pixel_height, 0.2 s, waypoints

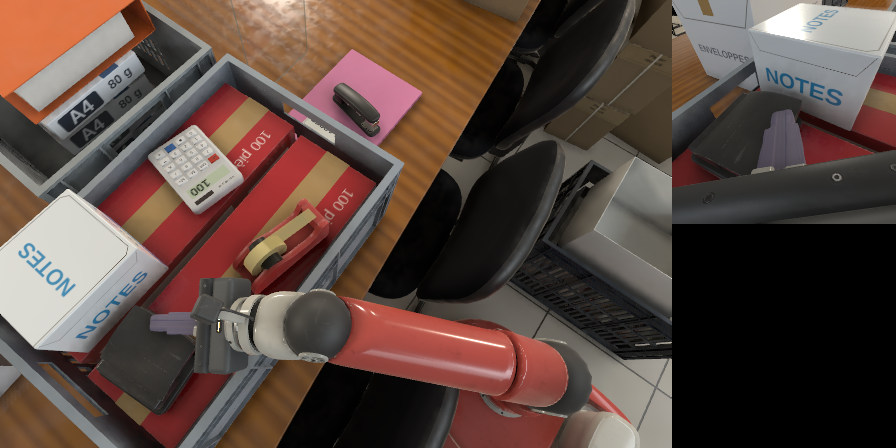R -219 534 57, -93 35 5, -1 -16 99, 0. Camera 808, 2 94 35, 100 -2 0

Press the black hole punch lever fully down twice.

R152326290500500497500
